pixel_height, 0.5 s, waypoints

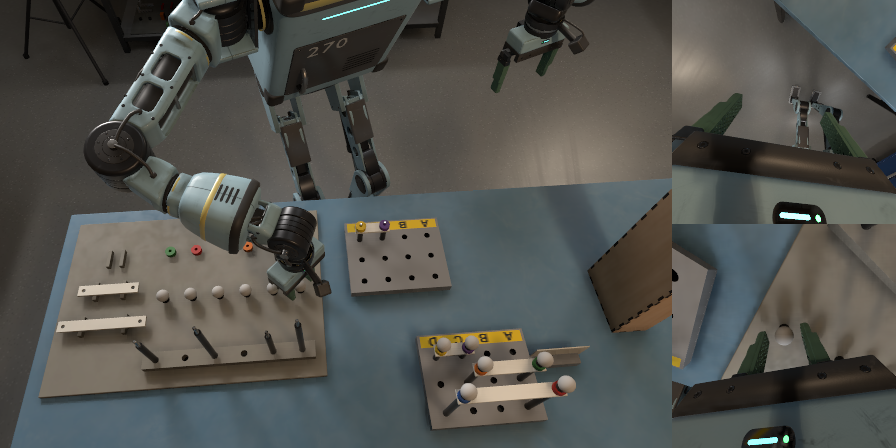R -73 890 404, -1 100 0, -64 0 -77, 45. L 396 694 802, 0 100 0, -90 0 -44, 110. Base. Camera 923, 0 85 53, 100 0 0

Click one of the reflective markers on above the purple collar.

R299284033499499499455 L518076229500500500500 B500500500
